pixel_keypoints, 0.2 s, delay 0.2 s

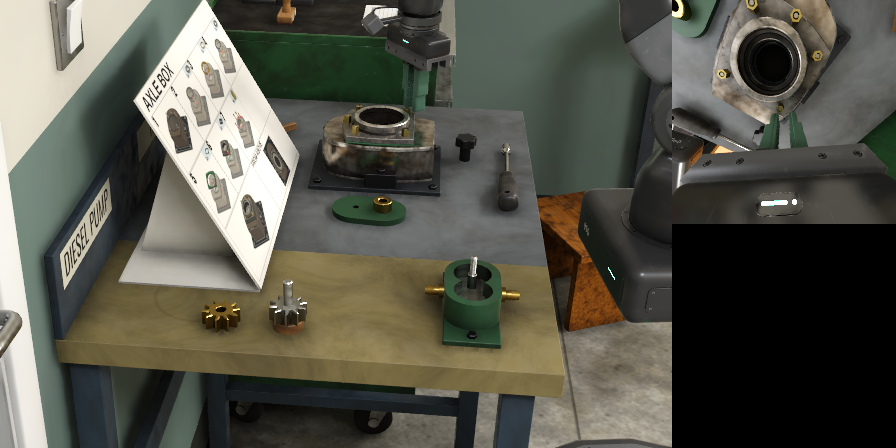R 128 -200 1734, -2 88 48, -55 -41 73, 13. Base. Camera 1608, 2 -88 -48

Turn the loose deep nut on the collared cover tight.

R577213495580324494567313497 B499500499
